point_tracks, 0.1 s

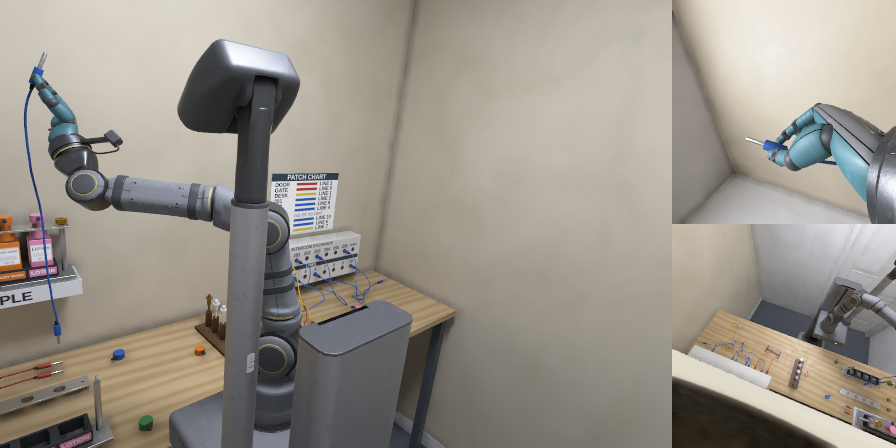R -527 -255 679, -29 -82 -49, -47 -33 82, 4, tips 13 27 104, 14 49 104, 6 38 53. Base. Camera 777, 11 -96 -26
0: (79.7, 142.0, 0.738)
1: (36.6, 79.5, 0.669)
2: (38.9, 79.3, 0.689)
3: (0.013, 0.027, 0.104)
4: (0.014, 0.049, 0.104)
5: (0.006, 0.038, 0.053)
base: (0.000, 0.000, 0.000)

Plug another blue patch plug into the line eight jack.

0: (80.3, 141.8, 0.739)
1: (37.7, 79.4, 0.672)
2: (39.6, 79.2, 0.688)
3: (0.014, 0.033, 0.103)
4: (0.014, 0.043, 0.103)
base: (-0.001, -0.017, 0.000)
